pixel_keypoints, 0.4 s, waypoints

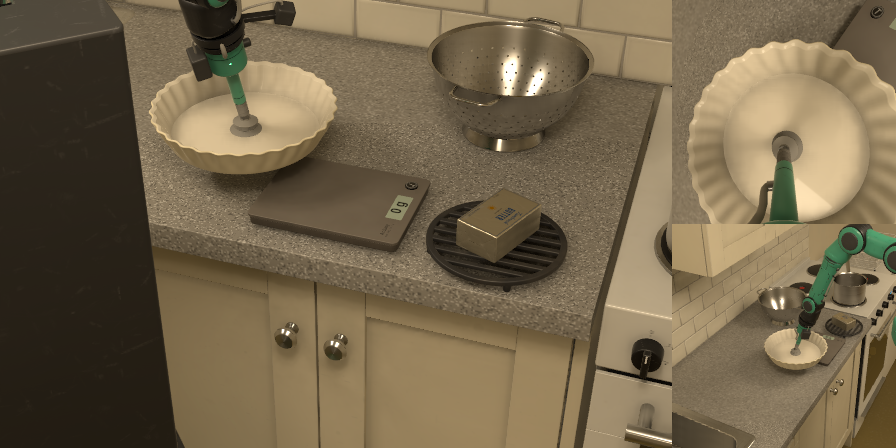R -122 -132 1571, 15 61 78, 33 71 -62, 0. Camera 857, -1 -82 -57

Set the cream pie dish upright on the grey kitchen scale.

R469326459490412460491428459
